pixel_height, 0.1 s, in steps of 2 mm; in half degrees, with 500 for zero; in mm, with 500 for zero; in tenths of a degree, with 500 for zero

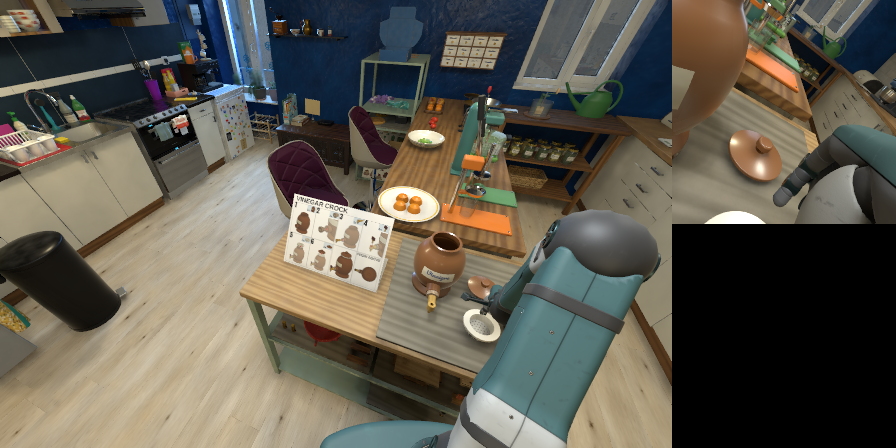R 479 745 463, 3 99 15, 68 -14 72, 13, tips 15 27 124, 16 66 125, 6 43 74. Base. Camera 1724, 0 65 76, 100 0 0

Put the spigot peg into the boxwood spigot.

R505309485495514507499t500499500i499501500m500500500 B500500500
